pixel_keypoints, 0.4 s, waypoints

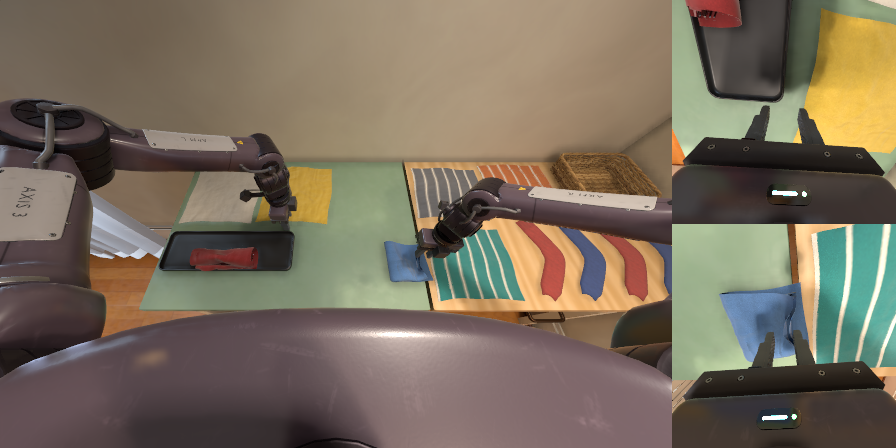R 275 93 701, -9 49 87, 99 8 6, 26. L -161 -13 739, 0 49 87, 0 -87 49, 40. Base. Head 0 60. Camera 1509, 0 -49 -87

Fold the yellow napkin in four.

R591510513566533513583539508 L439459508448479507446503507 B500500500 E500499
